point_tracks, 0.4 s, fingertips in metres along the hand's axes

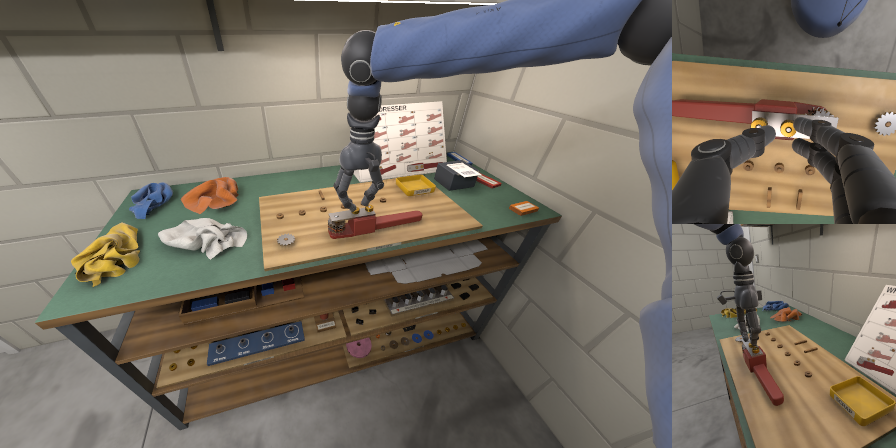R 64 -67 738, 0 79 61, -96 18 -23, 22, tips 0 -22 177, 15 21 178, -15 22 178. Camera 511, 0 -80 -60
0: (359.6, 161.0, 0.665)
1: (363.9, 198.8, 0.743)
2: (350.4, 201.0, 0.733)
3 thumb: (0.000, -0.022, 0.177)
4 index: (0.015, 0.021, 0.178)
5 middle: (-0.015, 0.022, 0.178)

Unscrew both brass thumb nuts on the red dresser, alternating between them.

0: (358.4, 161.4, 0.662)
1: (362.9, 202.1, 0.728)
2: (349.2, 198.8, 0.742)
3 thumb: (0.000, -0.023, 0.177)
4 index: (0.015, 0.022, 0.178)
